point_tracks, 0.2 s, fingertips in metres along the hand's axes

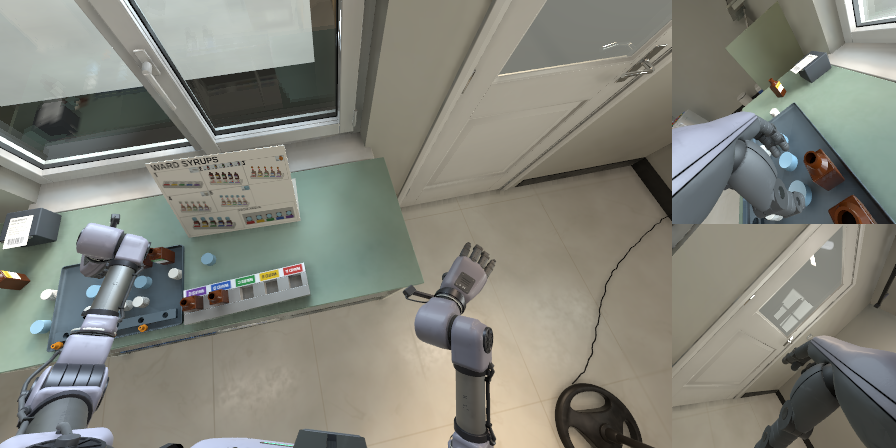R 325 111 677, 42 0 91, 49 -84 -23, 96, tips 15 -12 123, 26 105 124, 5 106 125, -16 106 122, -40 102 103. L -664 117 784, 0 36 93, 98 -19 7, 58, tips 15 -11 125, 24 -83 125, 5 -83 125, -11 -40 66, -27 -38 59. Base. Camera 916, 0 -36 -93
0: (458.7, 272.8, 0.568)
1: (444.9, 282.0, 0.690)
2: (471.1, 246.8, 0.664)
3 thumb: (0.015, -0.012, 0.123)
4 index: (0.026, 0.105, 0.124)
5 middle: (0.005, 0.106, 0.125)
6 ring: (-0.016, 0.106, 0.122)
7 little: (-0.040, 0.102, 0.103)
10: (82.9, 250.8, 0.673)
11: (131.9, 258.5, 0.787)
12: (105.5, 263.5, 0.781)
13 thumb: (0.015, -0.011, 0.125)
14 index: (0.024, -0.083, 0.125)
15 middle: (0.005, -0.083, 0.125)
16 ring: (-0.011, -0.040, 0.066)
17 little: (-0.027, -0.038, 0.059)
base: (0.000, 0.000, 0.000)

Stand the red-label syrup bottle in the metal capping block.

0: (458.8, 272.8, 0.568)
1: (445.0, 282.1, 0.690)
2: (471.1, 246.8, 0.664)
10: (82.5, 245.6, 0.681)
11: (131.1, 254.0, 0.795)
12: (105.0, 258.9, 0.790)
13 thumb: (0.015, -0.010, 0.125)
16 ring: (-0.012, -0.041, 0.066)
